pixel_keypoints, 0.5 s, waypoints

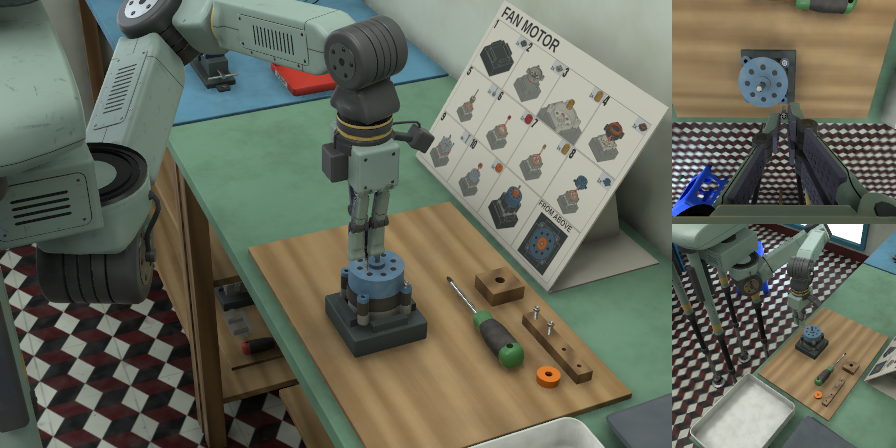R 32 20 1215, 0 83 55, 38 51 -77, 8. Base. Camera 864, 0 -83 -55

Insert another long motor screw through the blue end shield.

R525409507520530504526543509 B500500500
